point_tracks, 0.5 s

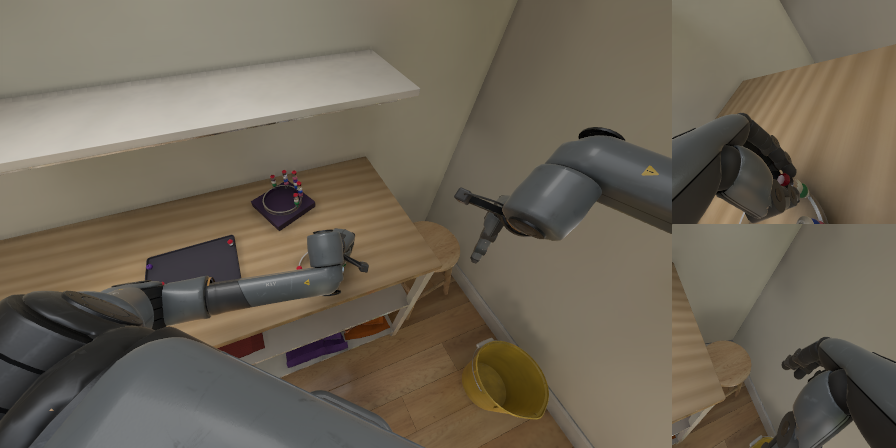R 306 26 526, 0 63 78, 61 -62 50, 96, tips 17 -13 122, 29 106 123, 6 107 125, -18 107 121. L 23 97 760, -1 62 78, -31 74 -60, 8, tips 16 -33 124, 24 -58 125, 6 -57 124, -13 -41 62. Camera 1500, 0 -63 -78
0: (518.4, 193.3, 0.433)
1: (475.9, 255.0, 0.497)
2: (494.2, 218.2, 0.555)
3: (0.017, -0.013, 0.122)
4: (0.029, 0.106, 0.123)
5: (0.006, 0.107, 0.125)
6: (-0.018, 0.107, 0.121)
10: (344.5, 231.8, 0.666)
11: (341.5, 260.1, 0.751)
12: (344.3, 252.5, 0.768)
13: (0.016, -0.033, 0.124)
14: (0.024, -0.058, 0.125)
15: (0.006, -0.057, 0.124)
16: (-0.013, -0.041, 0.062)

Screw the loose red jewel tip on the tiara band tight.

0: (518.1, 193.1, 0.433)
1: (475.7, 254.7, 0.498)
2: (494.1, 218.0, 0.556)
10: (343.8, 232.4, 0.669)
11: (339.4, 257.6, 0.761)
12: (345.7, 255.7, 0.765)
13: (0.017, -0.039, 0.123)
14: (0.024, -0.054, 0.124)
15: (0.006, -0.056, 0.123)
16: (-0.013, -0.041, 0.061)
